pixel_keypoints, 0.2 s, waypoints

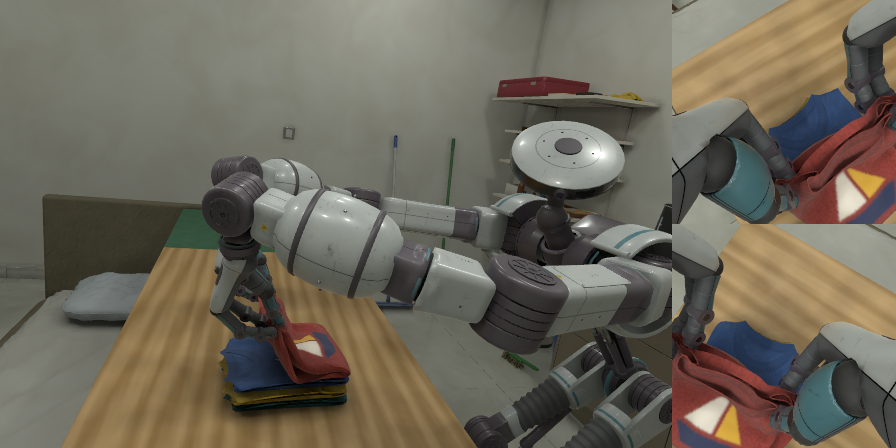R -153 142 983, 63 76 18, -75 65 -13, 0, tips 23 49 153, 30 71 154, 5 61 154. L -120 180 838, 58 69 43, 80 -58 -13, 0, tips 22 -46 154, 31 -65 156, 6 -61 153. Base. Camera 551, 11 -97 -22

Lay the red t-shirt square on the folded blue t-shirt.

R389537501430596501422605501t503534484i499479492m502489494 L387587500436645500427654500t504464483i497525488m501509495 B500500500
